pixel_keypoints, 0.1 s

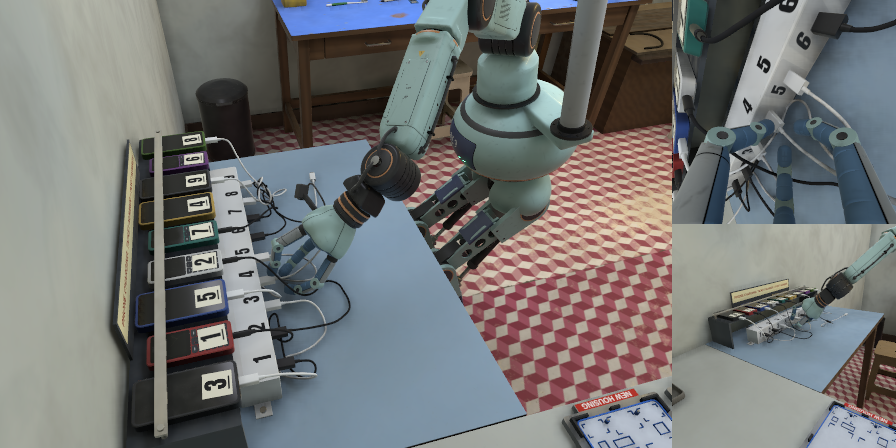R -89 86 861, -70 66 26, 66 47 59, 28, tips 0 -21 146, 18 10 147, -21 13 147. Base. Camera 672, 0 -75 -66

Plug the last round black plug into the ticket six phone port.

R501488493443551495461566492i500500500m502498499 B500500500
